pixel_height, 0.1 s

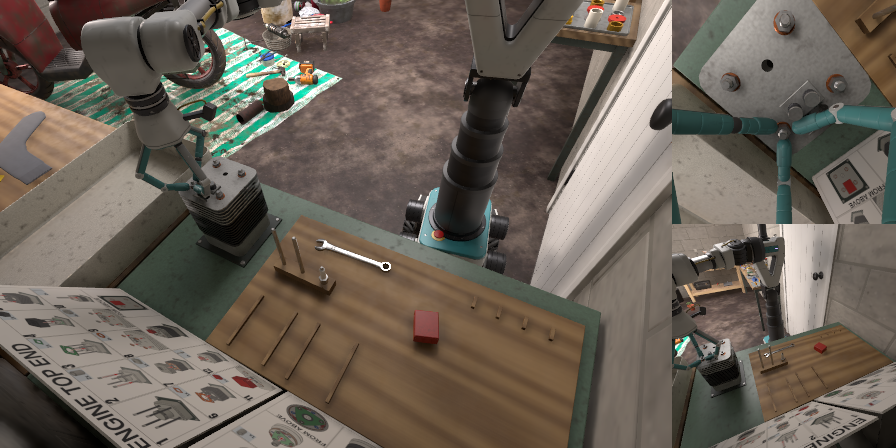R -313 518 508, 0 100 0, -23 0 -97, 16, tips 0 -14 167, 13 9 167, -12 7 168. Base. Camera 662, -6 78 62, 100 7 0

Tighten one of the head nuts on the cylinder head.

R198193142500500500492t500505501i497497501m504497500 B500500500
